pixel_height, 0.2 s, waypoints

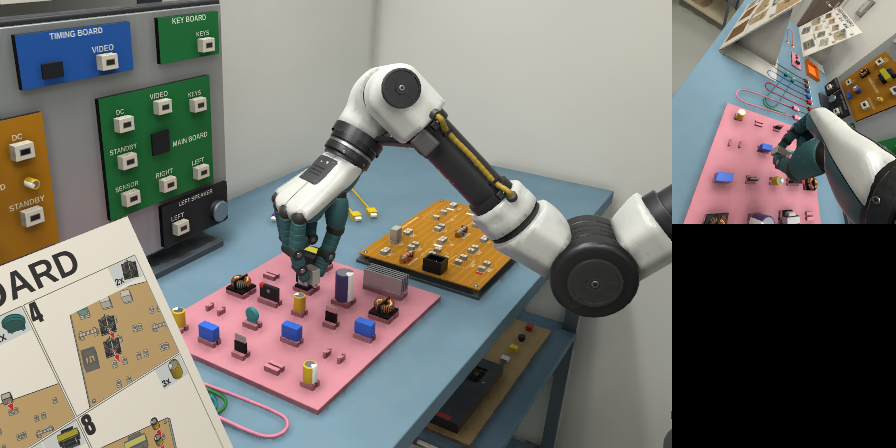R -18 388 759, -3 100 -2, -79 -4 -62, 1, tips 15 35 124, 17 57 125, 6 45 63, -10 41 57, -22 41 52. Base. Camera 489, 1 40 92, 100 -3 0

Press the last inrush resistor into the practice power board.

R327253102500519500499t502511497i501489496m500500500r500500500l500501499 B500500500
